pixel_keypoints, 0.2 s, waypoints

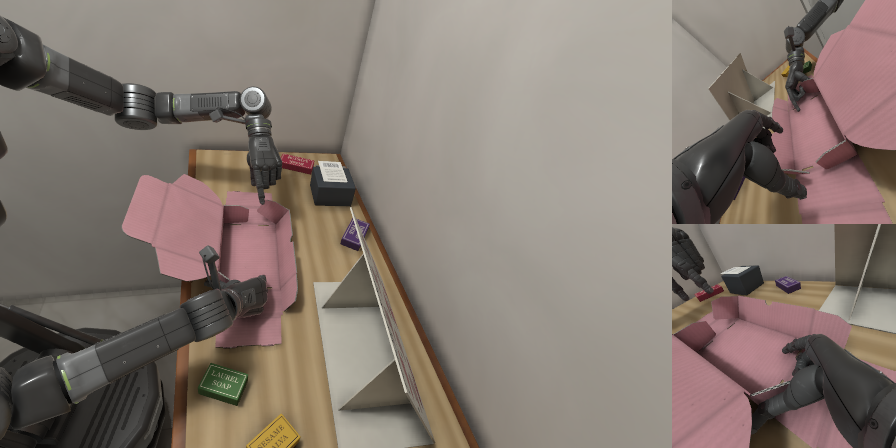R -222 142 839, -47 7 88, 87 -10 48, 78, tips 33 -21 115, 23 100 126, 6 44 74, -10 41 66, -20 39 59. L -203 -88 948, -11 85 51, -37 -51 77, 63, tips 16 7 124, 15 -97 126, 6 -44 74, -10 -41 66, -21 -39 60. Base. Camera 716, 19 -74 -65

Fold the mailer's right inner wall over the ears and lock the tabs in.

R416602520383600519418592512t503506502i494500499m500500500r501499500l500501501 L421381526419437519423453533t499489499i500511494m500500500r500500500l500500500 B500500500
